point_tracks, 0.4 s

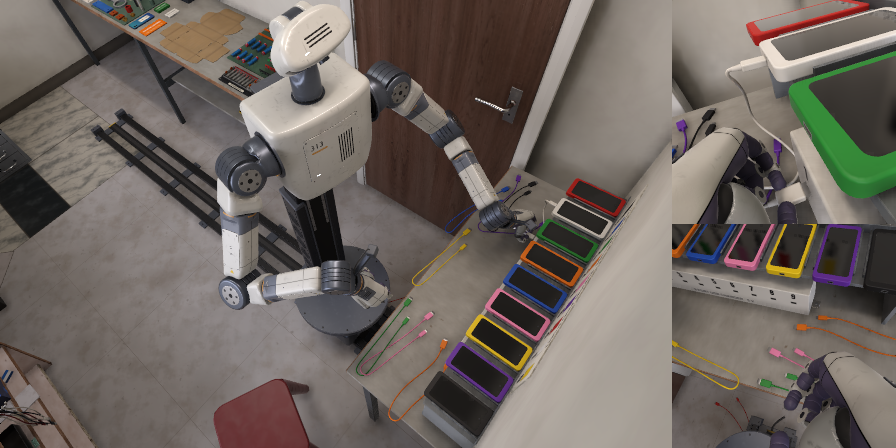R 111 154 1178, 13 -17 98, 72 69 2, 11, tips 17 29 107, 17 66 108, 6 43 74, -10 40 66, -22 39 60. L 646 41 1429, 44 69 58, -65 69 -33, 4, tips 18 -33 106, 18 -60 108, 6 -45 64, -10 -42 57, -22 -41 52. Base. Camera 2104, -10 -54 -84
0: (373.2, 292.9, 1.060)
1: (371.1, 274.9, 1.177)
2: (379.1, 282.6, 1.178)
3: (0.017, 0.029, 0.107)
4: (0.017, 0.066, 0.108)
5: (0.006, 0.043, 0.074)
6: (-0.010, 0.040, 0.066)
7: (-0.022, 0.039, 0.060)
10: (520.6, 209.8, 1.360)
11: (525.5, 237.6, 1.425)
12: (529.1, 232.6, 1.433)
13: (0.018, -0.033, 0.106)
14: (0.018, -0.060, 0.108)
15: (0.006, -0.045, 0.064)
16: (-0.010, -0.042, 0.057)
17: (-0.022, -0.041, 0.052)
base: (0.000, 0.000, 0.000)

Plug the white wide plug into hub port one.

0: (373.6, 293.2, 1.060)
1: (371.4, 275.1, 1.177)
2: (379.5, 282.8, 1.178)
4: (0.018, 0.066, 0.108)
5: (0.006, 0.043, 0.075)
7: (-0.021, 0.039, 0.060)
10: (522.3, 210.9, 1.356)
11: (527.4, 238.3, 1.422)
12: (530.4, 234.2, 1.428)
13: (0.022, -0.063, 0.085)
14: (0.025, -0.031, 0.084)
15: (0.006, -0.045, 0.063)
16: (-0.010, -0.043, 0.056)
